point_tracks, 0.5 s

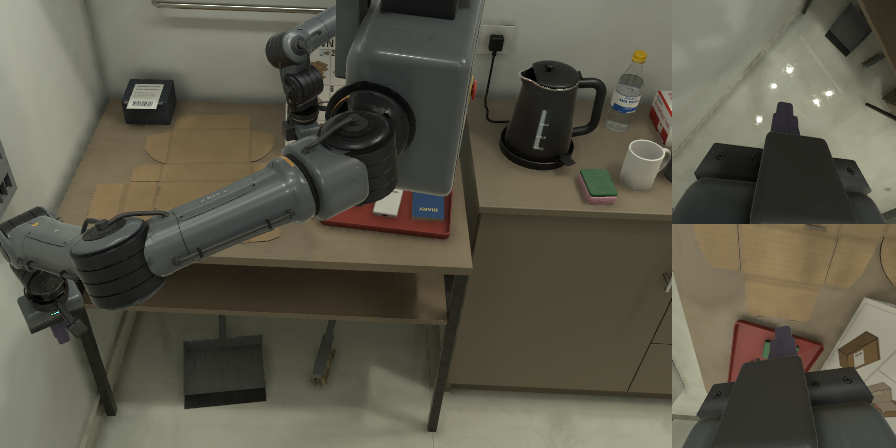R -73 -145 1750, -2 73 68, -36 -64 68, 0. L -494 198 1363, -11 62 78, 83 -37 41, 0. Base. Camera 1202, 2 -73 -68
0: (302.6, 117.5, 1.668)
1: (304.7, 162.9, 1.743)
2: (301.8, 157.8, 1.756)
10: (48.3, 296.6, 1.270)
11: (65.9, 330.4, 1.367)
12: (55.0, 335.2, 1.359)
base: (0.000, 0.000, 0.000)

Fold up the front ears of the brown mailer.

0: (302.8, 117.2, 1.668)
1: (304.9, 162.7, 1.743)
2: (302.1, 157.6, 1.757)
10: (49.0, 296.3, 1.271)
11: (66.8, 330.1, 1.369)
12: (55.1, 335.1, 1.360)
base: (0.004, -0.029, -0.287)
